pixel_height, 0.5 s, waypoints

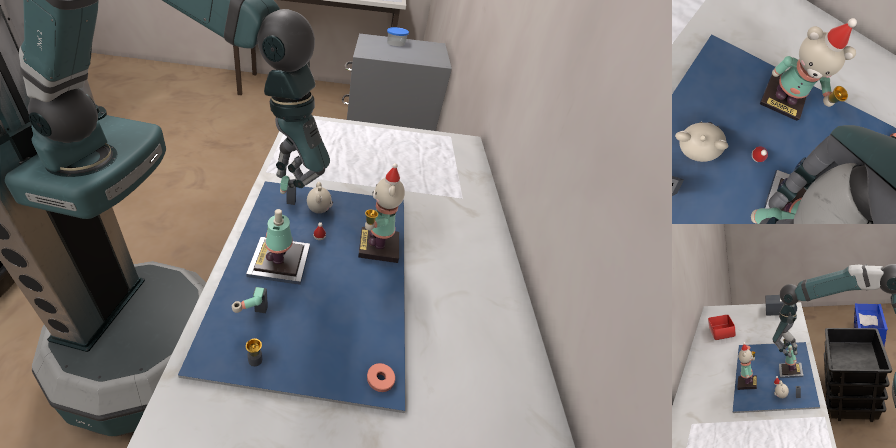R -53 411 587, -45 86 25, 76 52 -40, 2, tips 15 33 124, 17 57 125, 7 44 63. Camera 554, 5 66 75, 100 -7 0

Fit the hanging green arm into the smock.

R285202119500499501498t501508498i501491497m500500500
